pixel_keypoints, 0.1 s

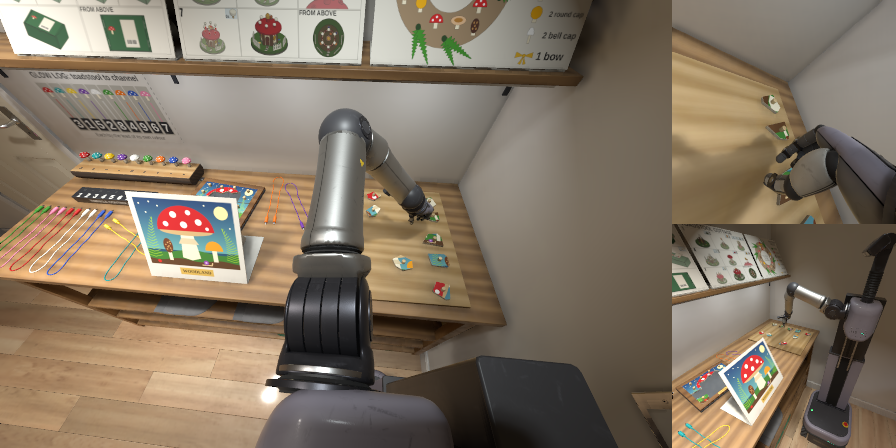R 276 -14 779, 0 61 79, 87 -40 31, 9, tips 12 24 105, 13 55 105, 5 36 62, -8 34 55. Base. Head -85 52. Camera 683, 0 -61 -79

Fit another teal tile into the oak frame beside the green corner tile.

R589456500576494502580491498t501501500i500500500m500500500r500500500 B463502500
